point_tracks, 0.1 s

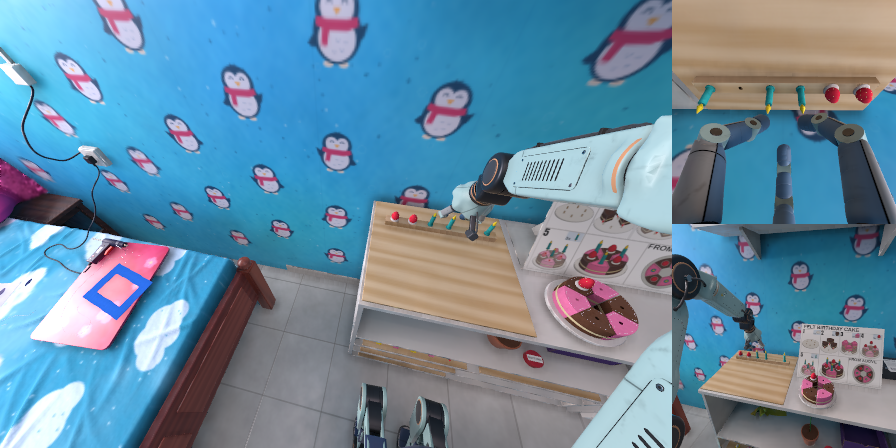R 344 -39 647, 11 19 98, -75 -62 21, 38, tips 0 -27 147, 23 13 147, -23 13 147. Base. Camera 615, 0 -64 -77
0: (474.8, 196.9, 0.530)
1: (463.0, 215.6, 0.641)
2: (445.6, 203.4, 0.653)
3: (0.000, -0.027, 0.147)
4: (0.023, 0.013, 0.147)
5: (-0.023, 0.013, 0.147)
base: (0.000, 0.000, 0.000)

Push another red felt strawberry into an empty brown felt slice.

0: (451.9, 194.5, 0.560)
1: (443.0, 212.4, 0.673)
2: (426.5, 201.4, 0.683)
5: (-0.023, 0.014, 0.147)
